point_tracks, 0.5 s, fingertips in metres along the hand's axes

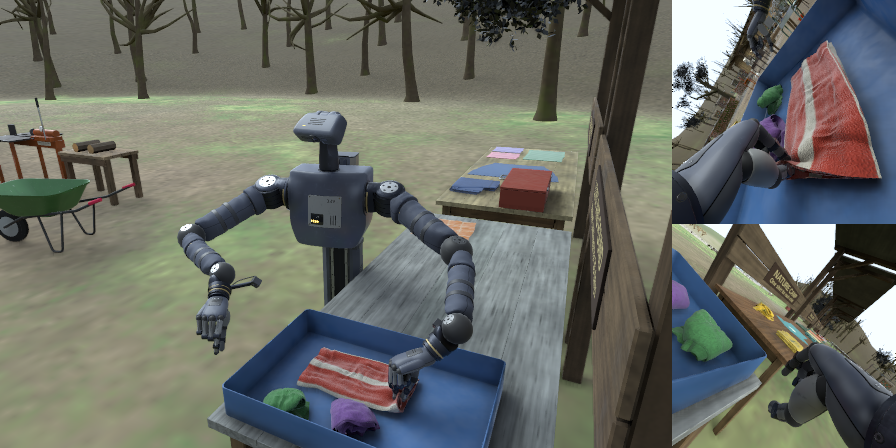R -308 326 1170, 3 99 -14, 2 -14 -99, 26, tips 15 18 125, 15 75 125, 6 43 74, -10 41 66, -22 39 60. L 155 423 1100, -17 98 9, 98 17 1, 0, tips 14 -36 125, 16 -53 126, 6 -45 63, -10 -41 57, -22 -41 51. Base. Camera 1616, -2 -94 -34
0: (218.3, 300.3, 1.187)
1: (220.2, 345.3, 1.193)
2: (216.0, 347.7, 1.148)
3 thumb: (0.015, 0.018, 0.125)
4 index: (0.015, 0.075, 0.125)
5 middle: (0.006, 0.043, 0.074)
6 ring: (-0.010, 0.041, 0.066)
7 little: (-0.022, 0.039, 0.060)
10: (406.8, 347.5, 1.089)
11: (401.7, 394.6, 1.100)
12: (393.7, 393.2, 1.100)
13 thumb: (0.014, -0.036, 0.125)
14 index: (0.016, -0.053, 0.126)
15 middle: (0.006, -0.045, 0.063)
16 ring: (-0.010, -0.041, 0.057)
17 little: (-0.022, -0.041, 0.051)
base: (0.000, 0.000, 0.000)

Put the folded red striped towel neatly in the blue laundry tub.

0: (218.3, 300.3, 1.187)
1: (220.2, 345.3, 1.193)
2: (216.1, 347.7, 1.148)
3 thumb: (0.015, 0.017, 0.125)
7 little: (-0.021, 0.039, 0.059)
10: (404.9, 350.3, 1.079)
11: (399.7, 397.7, 1.090)
12: (391.7, 396.3, 1.090)
13 thumb: (0.020, -0.079, 0.103)
14 index: (0.025, -0.012, 0.101)
16 ring: (-0.010, -0.043, 0.056)
17 little: (-0.021, -0.041, 0.051)
